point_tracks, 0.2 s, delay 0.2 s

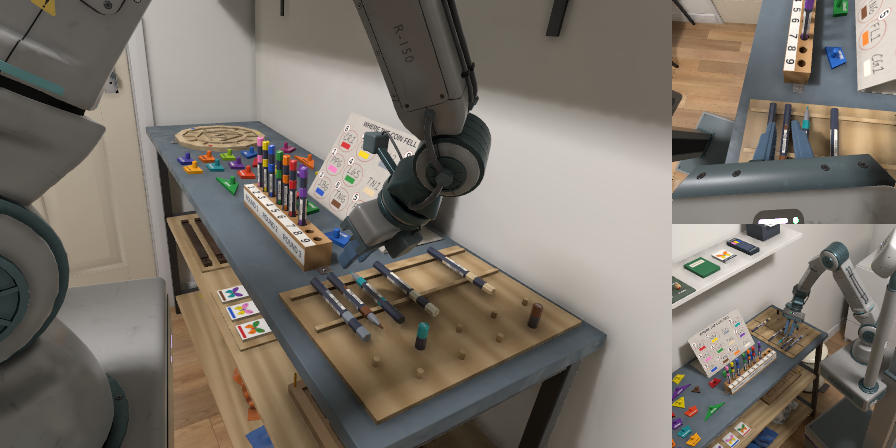R 26 45 606, -42 53 74, 75 -25 61, 21. Base. Camera 391, 7 -90 -43
0: (398.3, 208.0, 0.517)
1: (342.7, 258.9, 0.593)
2: (363.5, 250.6, 0.618)
base: (0.000, 0.000, 0.000)

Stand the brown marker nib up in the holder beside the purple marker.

0: (400.0, 242.9, 0.508)
1: (345.6, 280.2, 0.596)
2: (369.2, 273.4, 0.616)
